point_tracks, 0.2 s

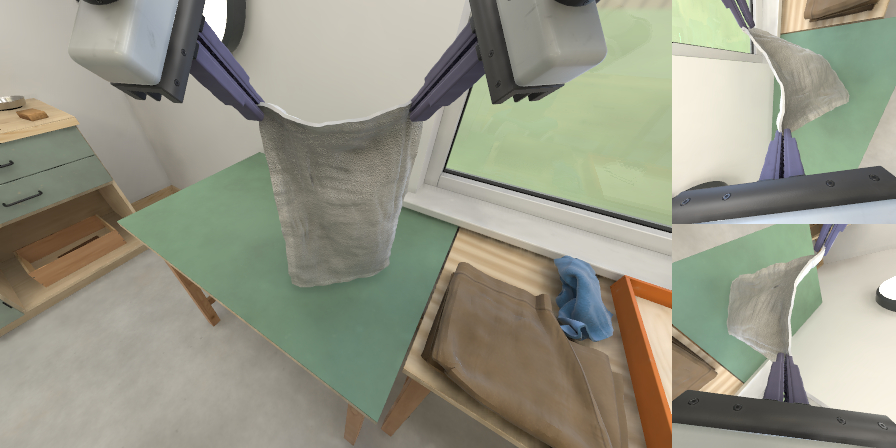R 111 -151 314, -18 8 98, -18 -98 5, 3. L -109 -152 314, 18 8 98, -18 98 -5, 3. Base. Head 0 41. Camera 531, 0 -75 -66
0: (499.0, 24.9, 0.196)
1: (422.4, 115.2, 0.313)
2: (418.8, 98.3, 0.315)
10: (173.6, 23.6, 0.196)
11: (249.5, 114.4, 0.313)
12: (253.0, 97.6, 0.314)
base: (0.000, 0.000, 0.000)
head: (0.001, 0.720)

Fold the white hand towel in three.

0: (494.7, 24.5, 0.202)
1: (420.7, 112.4, 0.319)
2: (417.7, 97.9, 0.320)
10: (178.5, 23.8, 0.202)
11: (251.3, 112.1, 0.319)
12: (254.3, 97.4, 0.320)
